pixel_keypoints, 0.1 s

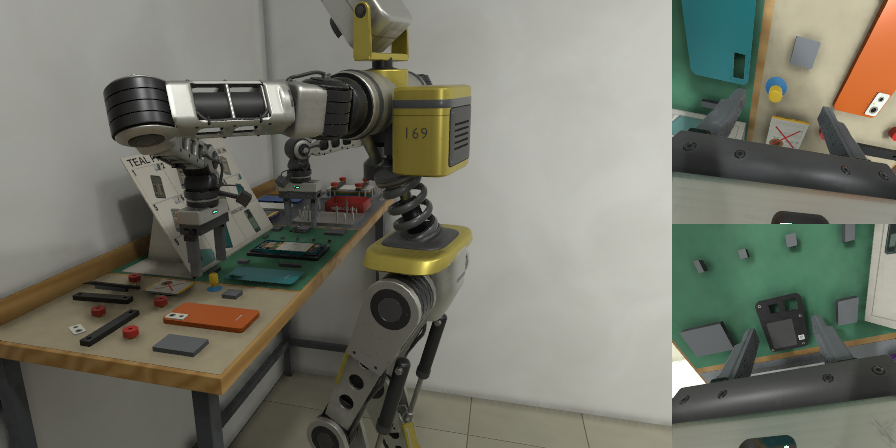R -98 -5 1471, 3 96 26, -95 -5 30, 64. L -259 78 1054, 3 97 26, -29 26 -92, 87. Base. Camera 410, -3 -96 -27

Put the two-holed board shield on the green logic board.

R463437501479500501451498501 L367470500 B500500500
